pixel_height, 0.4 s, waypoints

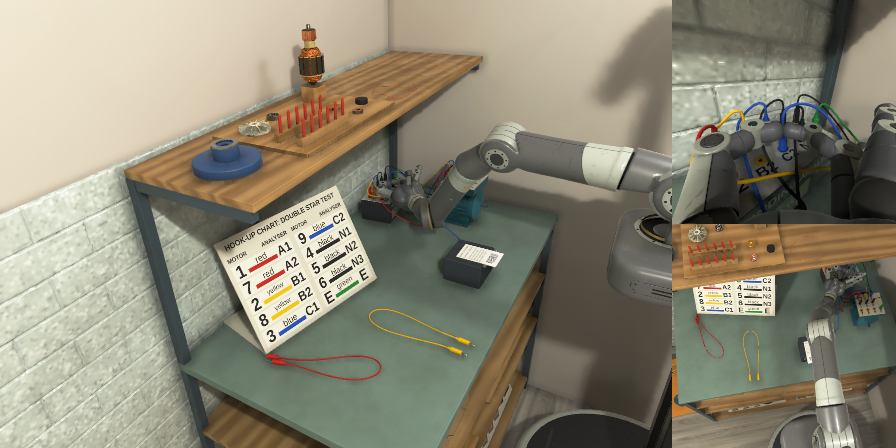R 144 792 1679, -40 -1 92, 92 1 40, 0, tips 0 -13 158, 30 118 162, 0 9 161, -30 115 165. Base. Camera 910, -3 49 87, 100 6 0

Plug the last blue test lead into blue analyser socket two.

R389185101498500499500t500509495i500493505m500486491r500501499 B500500499
